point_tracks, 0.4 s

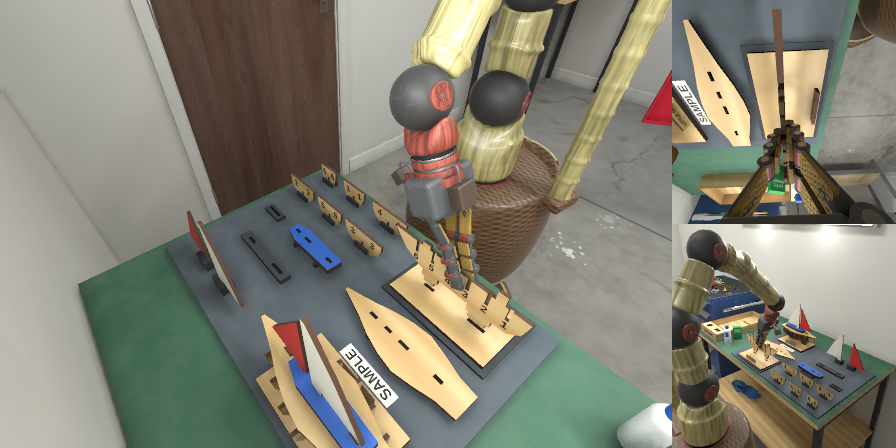R 195 82 572, 30 88 37, 79 -45 42, 5. Base. Camera 1361, -4 -73 -69
0: (444.0, 206.7, 0.528)
1: (453.6, 279.2, 0.567)
2: (463.9, 271.1, 0.577)
base: (0.000, 0.000, 0.000)

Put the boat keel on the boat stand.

0: (443.8, 211.8, 0.533)
1: (454.6, 282.3, 0.573)
2: (462.7, 275.7, 0.582)
